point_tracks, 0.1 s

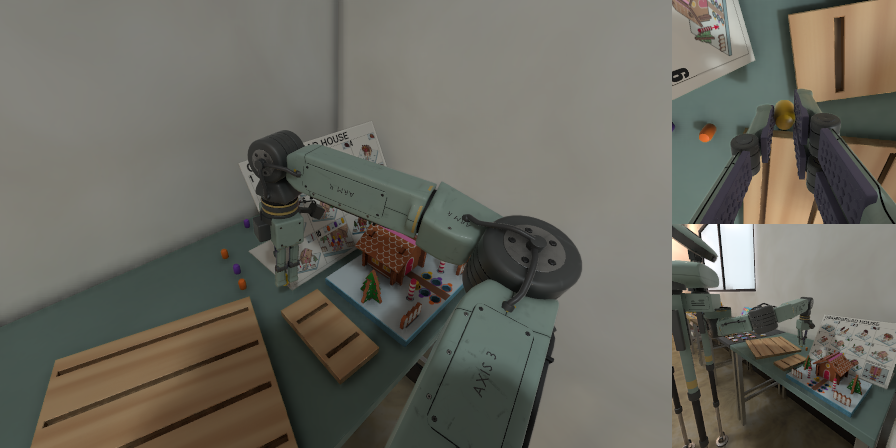R -105 97 622, -5 83 55, 52 50 -70, 15. Base. Camera 539, 0 -82 -57
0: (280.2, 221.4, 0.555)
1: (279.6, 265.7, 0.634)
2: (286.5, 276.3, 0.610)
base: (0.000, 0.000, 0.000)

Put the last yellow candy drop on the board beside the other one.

0: (306.9, 217.3, 0.541)
1: (304.7, 263.8, 0.619)
2: (309.5, 273.5, 0.596)
